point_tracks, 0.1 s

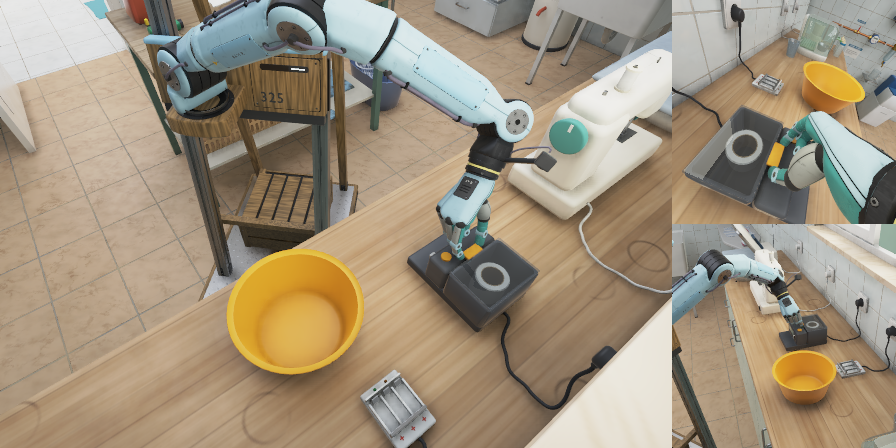R 253 44 758, 22 80 56, -81 47 -35, 22, tips 16 20 125, 16 70 125, 6 44 68, -10 40 61, -21 40 55. Camera 723, -2 -63 -78
0: (465.6, 192.9, 0.691)
1: (475.4, 240.7, 0.766)
2: (460.1, 251.4, 0.751)
3: (0.016, 0.020, 0.125)
4: (0.016, 0.070, 0.125)
5: (0.006, 0.044, 0.068)
6: (-0.010, 0.040, 0.061)
7: (-0.021, 0.040, 0.055)

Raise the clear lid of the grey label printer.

0: (465.4, 193.4, 0.691)
1: (472.4, 243.1, 0.763)
2: (462.5, 250.0, 0.753)
3: (0.016, 0.034, 0.122)
4: (0.017, 0.062, 0.123)
5: (0.006, 0.044, 0.066)
6: (-0.010, 0.040, 0.058)
7: (-0.021, 0.040, 0.053)
